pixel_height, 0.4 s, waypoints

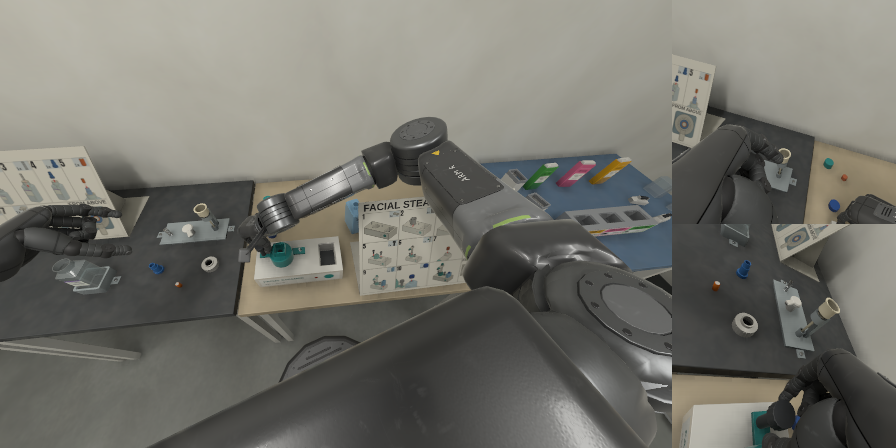R -217 565 321, 1 100 0, -90 1 44, 19, tips 15 23 125, 15 71 126, 6 44 72, -10 40 64, -22 40 56. L -378 322 214, 57 70 43, 61 0 -79, 54, tips 16 0 125, 15 -93 126, 6 -44 74, -10 -40 66, -22 -39 59. Base. Head -23 54. Camera 691, 0 81 58, 100 0 0

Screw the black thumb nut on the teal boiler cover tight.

R259245126499439501499t500500500i500499500m500499502r500500500l500500501 L114230369500500500501t500500500i500500500m500500500r500500499l500500500 B500500500 E500500
